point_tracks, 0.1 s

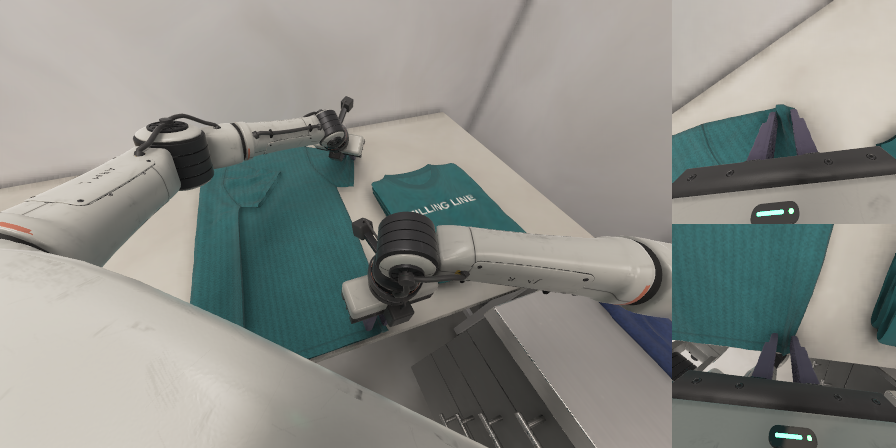R 76 185 465, 0 62 78, 95 -24 19, 22. L 40 -225 786, 23 -6 97, 95 25 -20, 25. Base. Head 23 52. Camera 1294, 0 -62 -78
0: (384.7, 295.1, 0.371)
1: (364.5, 322.6, 0.461)
2: (384.8, 315.7, 0.469)
10: (339.7, 144.0, 0.669)
11: (353.9, 155.1, 0.781)
12: (340.7, 152.4, 0.790)
base: (0.000, 0.000, 0.000)
head: (0.398, 0.900)

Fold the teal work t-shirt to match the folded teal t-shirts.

0: (382.9, 295.9, 0.372)
1: (363.7, 323.0, 0.463)
2: (382.6, 316.6, 0.470)
10: (338.2, 144.3, 0.672)
11: (351.4, 155.4, 0.785)
12: (339.7, 153.0, 0.793)
head: (0.395, 0.900)
